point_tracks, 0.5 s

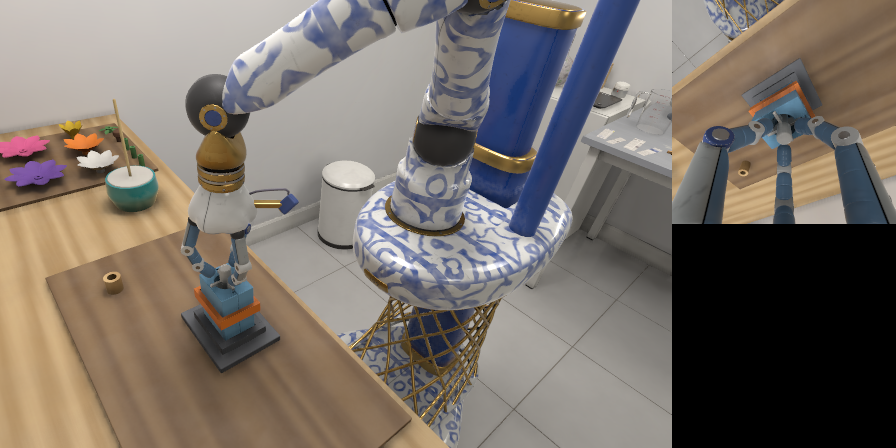R -166 66 659, -11 82 57, -34 51 -79, 30, tips 0 -23 147, 20 11 147, -20 12 147. Base. Camera 602, 9 -81 -59
0: (221.8, 199.7, 0.590)
1: (233.5, 257.4, 0.678)
2: (215.7, 276.8, 0.639)
3: (0.000, -0.023, 0.147)
4: (0.020, 0.011, 0.147)
5: (-0.020, 0.012, 0.147)
base: (0.000, 0.000, 0.000)

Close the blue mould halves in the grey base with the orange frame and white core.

0: (228.1, 141.0, 0.549)
1: (246.5, 204.3, 0.652)
2: (213.1, 235.8, 0.582)
3: (0.000, -0.043, 0.147)
4: (0.037, 0.021, 0.147)
5: (-0.037, 0.022, 0.147)
